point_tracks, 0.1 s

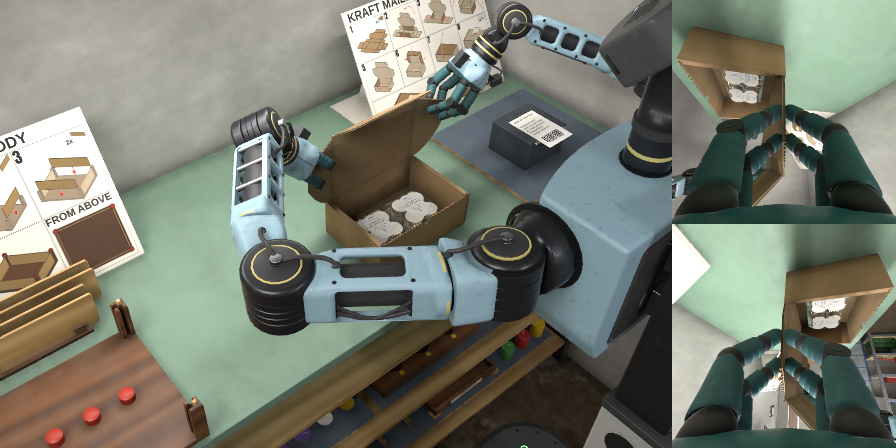R 201 -229 1443, -61 71 35, 42 67 -62, 0, tips 19 -8 130, 19 6 130, -19 6 130, -19 -7 131. L -37 -96 1301, 36 19 91, -80 -44 41, 0, tips 19 6 131, 19 -7 130, -19 -6 130, -19 7 131. Base. Camera 1808, 0 -73 -69
0: (476.0, 61.2, 1.401)
1: (432.8, 105.6, 1.449)
2: (437.8, 111.3, 1.437)
3: (0.019, -0.008, 0.130)
4: (0.019, 0.006, 0.130)
5: (-0.019, 0.006, 0.130)
6: (-0.019, -0.007, 0.131)
10: (286.3, 151.1, 1.191)
11: (310.2, 167.3, 1.305)
12: (318.9, 171.8, 1.296)
13: (0.019, 0.006, 0.131)
14: (0.019, -0.007, 0.130)
15: (-0.019, -0.006, 0.130)
16: (-0.019, 0.007, 0.131)
base: (0.000, 0.000, 0.000)

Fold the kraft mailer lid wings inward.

0: (483.4, 71.1, 1.380)
1: (436.4, 109.5, 1.442)
2: (439.0, 115.7, 1.428)
3: (0.019, 0.002, 0.126)
4: (0.019, -0.009, 0.123)
5: (-0.019, -0.008, 0.123)
6: (-0.019, 0.008, 0.124)
10: (304.5, 159.3, 1.180)
11: (315.7, 170.8, 1.299)
12: (326.0, 173.8, 1.294)
13: (0.019, -0.007, 0.125)
14: (0.019, 0.011, 0.121)
15: (-0.019, 0.014, 0.119)
16: (-0.019, -0.008, 0.124)
